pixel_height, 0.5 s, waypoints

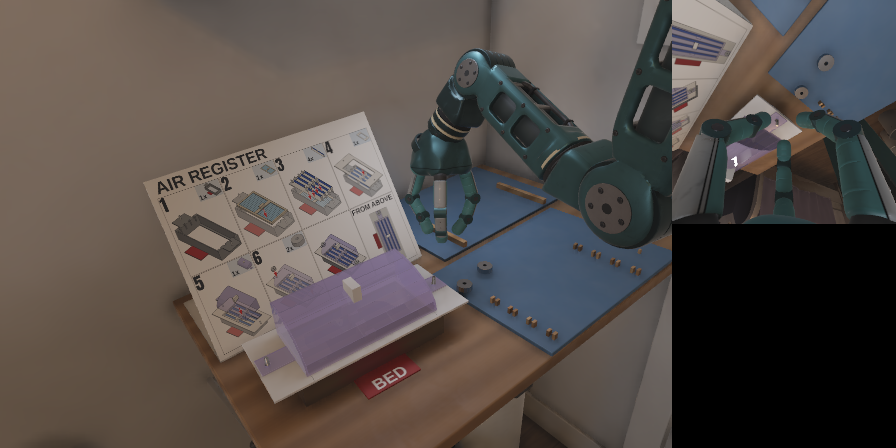R 125 399 656, -3 98 -22, 73 -12 -67, 36, tips 0 -26 152, 22 13 153, -23 13 153. Base. Camera 525, -6 49 87, 99 12 0

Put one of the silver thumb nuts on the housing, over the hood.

R485241072525533493501t500500500i500500500m500500500 B500500500
